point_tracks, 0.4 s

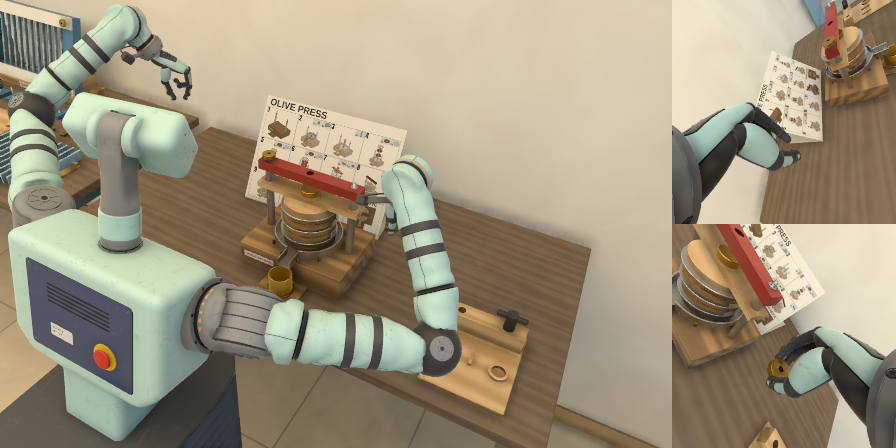R 117 3 1125, -4 79 61, 13 -60 79, 23, tips 13 23 104, 20 58 105, 5 59 104. L -389 -319 1338, -5 78 62, -97 9 -21, 6, tips 13 -26 104, 13 -53 105, 6 -36 62. Base. Camera 1720, 5 -78 -62
0: (397.4, 176.3, 1.052)
1: (390.3, 231.0, 1.108)
2: (391.4, 218.3, 1.142)
3: (0.013, 0.023, 0.104)
4: (0.020, 0.058, 0.105)
5: (0.005, 0.059, 0.104)
10: (172.1, 47.2, 1.264)
11: (173.0, 95.0, 1.336)
12: (184.0, 94.6, 1.341)
13: (0.013, -0.026, 0.104)
14: (0.013, -0.053, 0.105)
15: (0.006, -0.036, 0.062)
base: (0.000, 0.000, 0.000)

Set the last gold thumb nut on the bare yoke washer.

0: (370.5, 132.9, 1.069)
1: (364.9, 186.6, 1.133)
2: (366.1, 179.1, 1.155)
3: (0.014, 0.039, 0.099)
4: (0.019, 0.050, 0.103)
5: (0.005, 0.051, 0.101)
10: (172.0, 47.2, 1.264)
11: (172.8, 95.0, 1.336)
12: (184.0, 94.5, 1.341)
